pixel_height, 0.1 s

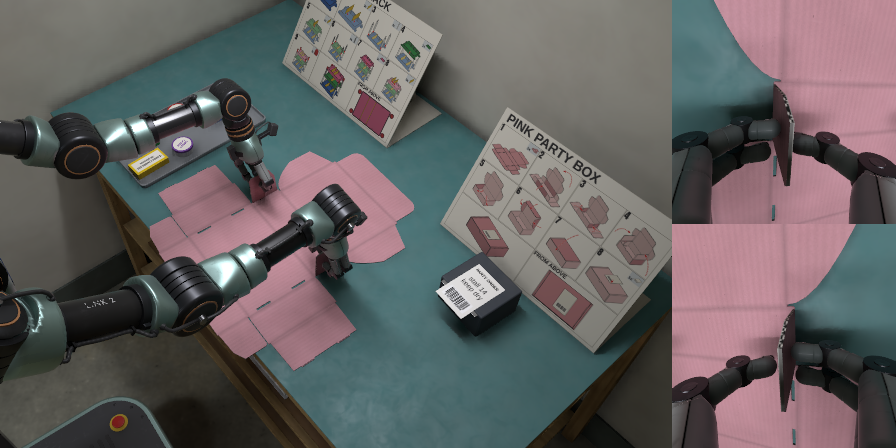R -22 1186 844, -9 97 24, 58 25 -77, 13, tips 0 -15 129, 12 14 130, -12 17 130. L -168 1186 1041, 20 97 -15, 57 -24 -78, 10, tips 0 13 128, 12 -11 129, -12 -18 129. Base. Camera 1231, 0 79 62, 100 0 0

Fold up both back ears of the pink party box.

R325257044496500498493t500504500i500495501m500496501 L261185043503500503496t500498502i500503501m500504501 B500500500
